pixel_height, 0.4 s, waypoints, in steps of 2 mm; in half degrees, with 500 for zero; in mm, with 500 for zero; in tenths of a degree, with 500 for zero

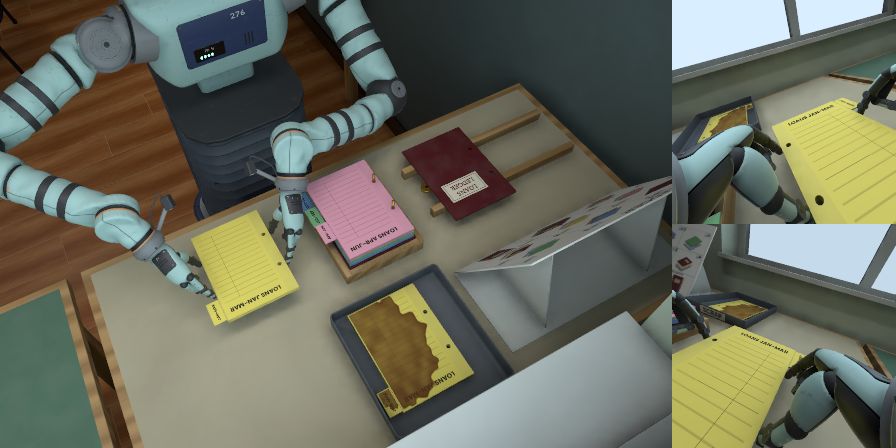R -302 971 541, 44 87 22, 44 0 -90, 45, tips 7 0 104, 10 80 105, 5 37 63. L -165 971 614, -43 87 -24, -48 0 88, 47, tips 7 0 104, 10 -81 105, 5 -37 61. Base. Camera 1809, -4 83 56, 100 5 0

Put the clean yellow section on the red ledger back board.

R206275422500500499498t506501501i503500501m500500499 L275242422500500501499t505499501i503501501m500500500
